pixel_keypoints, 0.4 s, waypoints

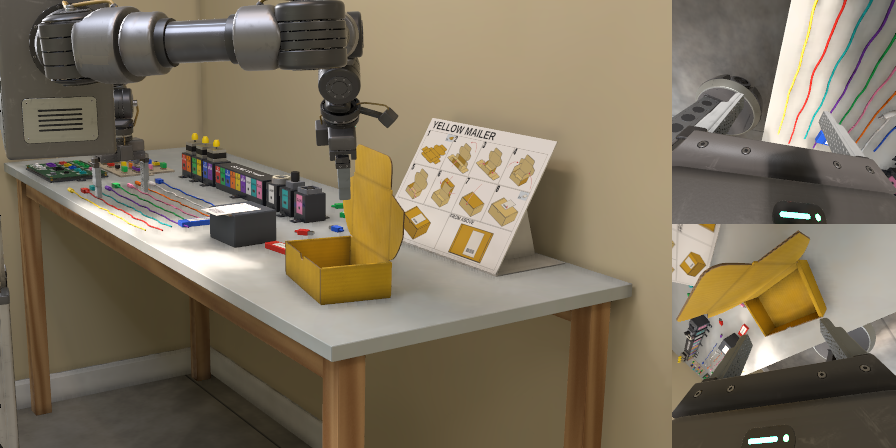R 13 -88 1902, 4 77 64, 4 63 -77, 96. L -517 -83 2541, 1 97 24, 84 -14 53, 106. Base. Camera 595, 1 -97 -23

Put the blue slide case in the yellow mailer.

R510349500510403500513460500 L289374500315443500266452500 B575495417
